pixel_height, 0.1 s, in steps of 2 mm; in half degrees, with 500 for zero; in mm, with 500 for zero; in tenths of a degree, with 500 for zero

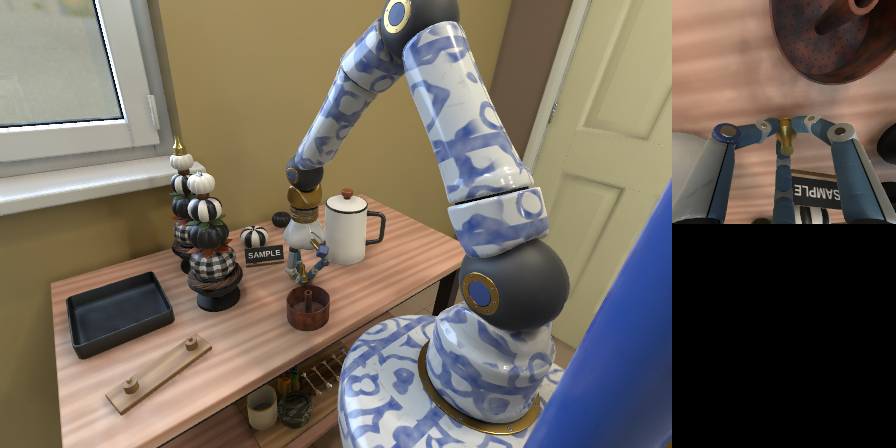R -54 470 627, -1 100 0, -100 -1 3, 17, tips 0 -14 145, 15 9 145, -16 8 145. Base. Camera 1258, 2 47 88, 100 -4 0

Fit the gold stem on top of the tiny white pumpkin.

R302262410500486500485t500516491i477486485m523489485 B500500500
